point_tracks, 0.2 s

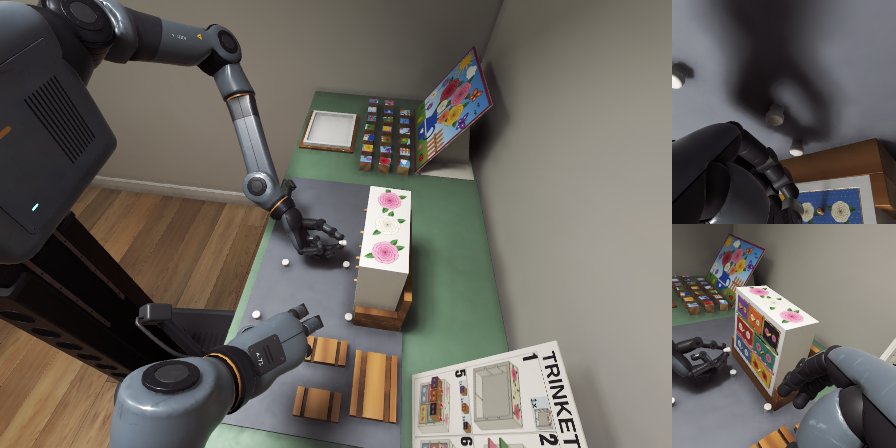R -93 162 485, -20 28 94, 90 -34 29, 74, tips 17 1 124, 28 92 125, 6 92 125, -13 40 66. L 3 41 773, 97 17 -18, 11 -94 -31, 5, tips 17 -36 122, 25 -60 124, 6 -56 124, -14 -42 57. Base. Camera 719, 2 -64 -77
0: (274.3, 335.3, 0.372)
1: (241.6, 345.7, 0.472)
2: (301.6, 318.4, 0.499)
3: (0.017, 0.001, 0.124)
4: (0.028, 0.092, 0.125)
5: (0.006, 0.092, 0.125)
6: (-0.013, 0.040, 0.066)
10: (288.9, 231.4, 0.795)
11: (337.0, 235.5, 0.769)
12: (335.8, 245.3, 0.777)
13: (0.017, -0.036, 0.122)
14: (0.025, -0.060, 0.124)
15: (0.006, -0.056, 0.124)
16: (-0.014, -0.042, 0.057)
base: (0.000, 0.000, 0.000)

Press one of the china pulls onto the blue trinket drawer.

0: (274.3, 335.7, 0.372)
1: (241.5, 346.0, 0.471)
2: (301.6, 318.6, 0.499)
3: (0.017, 0.002, 0.124)
4: (0.028, 0.093, 0.125)
10: (298.0, 233.6, 0.809)
11: (344.8, 238.7, 0.776)
12: (344.1, 246.3, 0.783)
13: (0.022, -0.066, 0.108)
14: (0.023, -0.041, 0.116)
15: (0.006, -0.040, 0.116)
16: (-0.013, -0.043, 0.056)
